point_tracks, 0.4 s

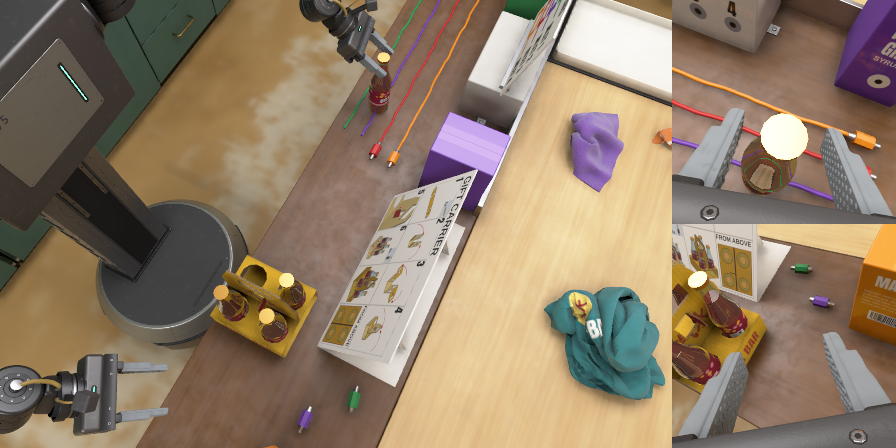R -291 273 806, 76 15 63, 14 91 -38, 58. L 116 -391 1181, 72 45 52, -29 89 -36, 58. Base. Camera 1125, -1 -38 -92
0: (78.3, 393.9, 0.730)
1: (157.9, 364.5, 0.821)
2: (157.9, 413.9, 0.791)
10: (347.7, 28.2, 1.118)
11: (378.8, 73.5, 1.167)
12: (387.1, 48.6, 1.195)
base: (0.000, 0.000, 0.000)

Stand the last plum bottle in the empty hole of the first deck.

0: (78.4, 394.0, 0.730)
1: (158.0, 364.6, 0.821)
2: (158.1, 414.0, 0.791)
10: (347.4, 28.3, 1.119)
11: (380.9, 66.6, 1.175)
12: (384.6, 55.7, 1.187)
